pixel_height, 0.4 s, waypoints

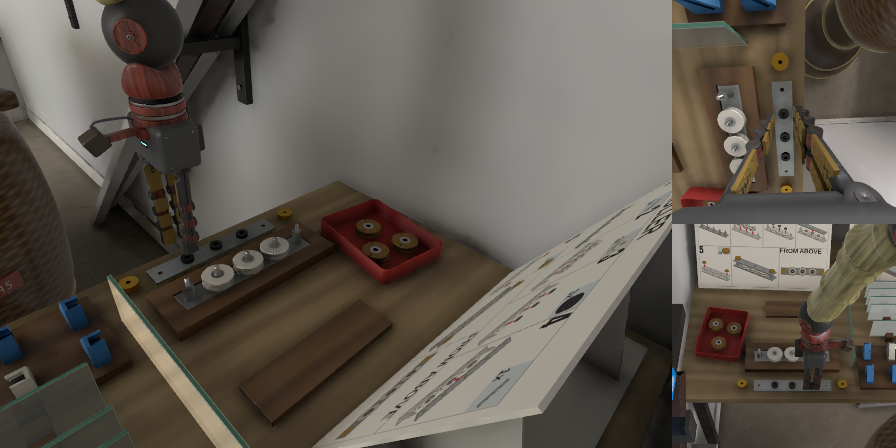R -210 366 500, -1 100 0, -71 0 71, 31. Camera 418, 3 56 83, 100 -5 0

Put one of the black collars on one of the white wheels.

R185247026500500500500
